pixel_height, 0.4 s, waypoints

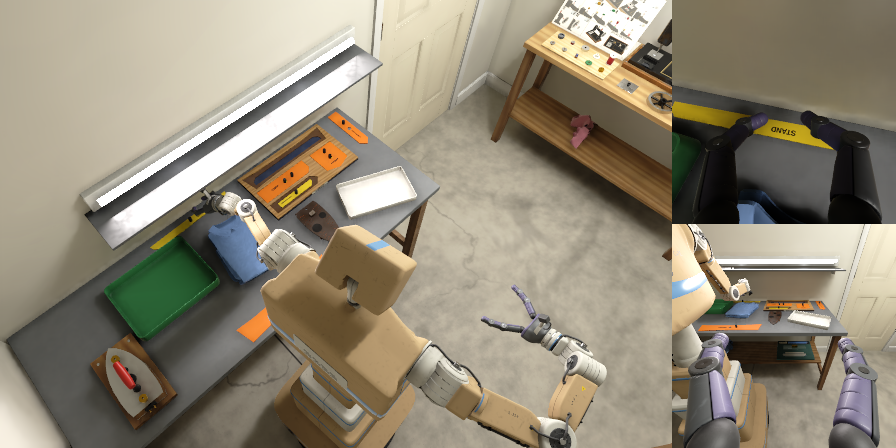R 485 1352 534, -68 17 71, 73 4 68, 126, tips 0 -74 146, 0 74 147. L -550 1602 1060, -68 60 41, 51 0 86, 38, tips 0 28 145, 0 -27 146. Base. Camera 1684, 0 86 52, 100 0 0

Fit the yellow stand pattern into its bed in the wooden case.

R500303332 L187210073500468503499t500500500i500500500 B500500500
